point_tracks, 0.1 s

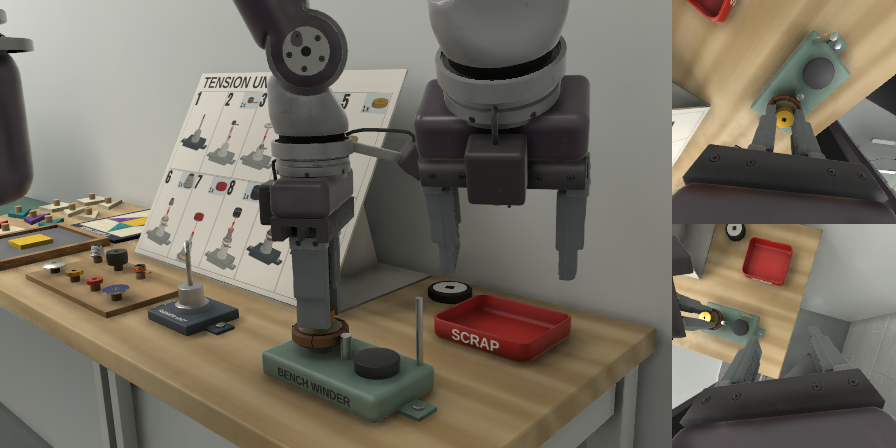R 117 18 468, 19 75 64, 95 4 -32, 68. L -15 75 615, 3 97 23, -24 23 -94, 24. Base. Camera 280, -4 -97 -24
0: (500.4, 98.2, 0.392)
1: (442.2, 246.2, 0.482)
2: (573.9, 252.8, 0.454)
10: (312.5, 174.5, 0.587)
11: (311.2, 315.3, 0.594)
12: (324.3, 298.2, 0.636)
base: (0.000, 0.000, 0.000)

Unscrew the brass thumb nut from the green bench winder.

0: (500.2, 98.1, 0.391)
1: (442.1, 246.2, 0.482)
2: (573.8, 252.8, 0.454)
10: (312.2, 174.8, 0.586)
11: (308.6, 318.9, 0.586)
12: (325.6, 295.9, 0.642)
